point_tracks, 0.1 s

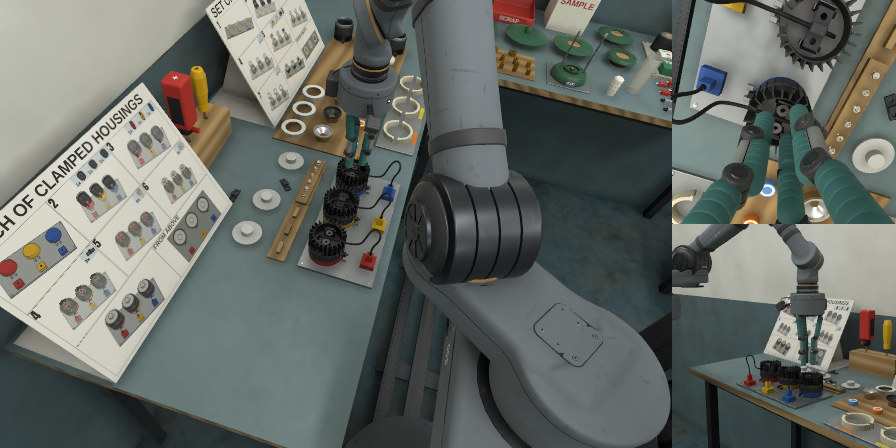R 39 -136 900, -9 61 78, -67 54 -50, 17. Base. Camera 1521, 10 -62 -78
0: (361.9, 109.2, 0.806)
1: (359.6, 152.6, 0.910)
2: (347.8, 161.1, 0.891)
base: (0.000, 0.000, 0.000)

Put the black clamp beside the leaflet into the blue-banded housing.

0: (342.2, 113.2, 0.808)
1: (342.9, 155.8, 0.912)
2: (329.3, 165.1, 0.891)
